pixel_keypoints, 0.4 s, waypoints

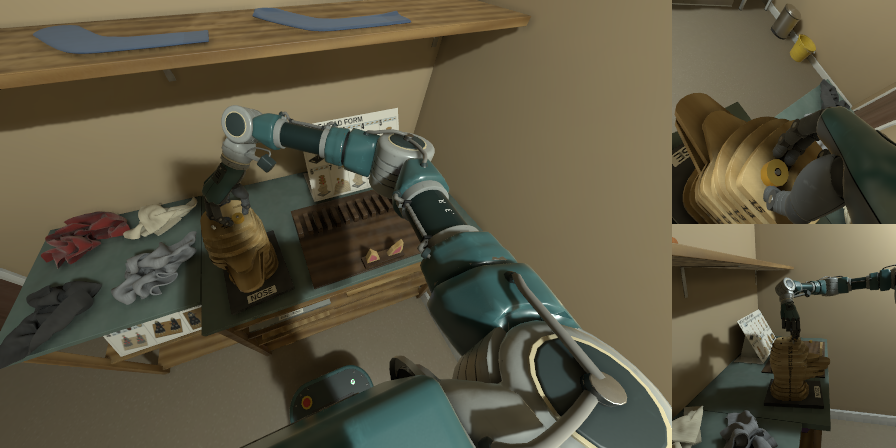R -255 -22 571, 0 60 80, -75 53 -40, 30, tips 15 24 124, 24 69 125, 6 69 125, -10 40 66, -21 39 60. Base. Head -20 53. Camera 720, 0 -59 -80

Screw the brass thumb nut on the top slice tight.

R380434500408480497393493503t500504500i500497500m500495500r500500500l500500500 B500500500 E500500
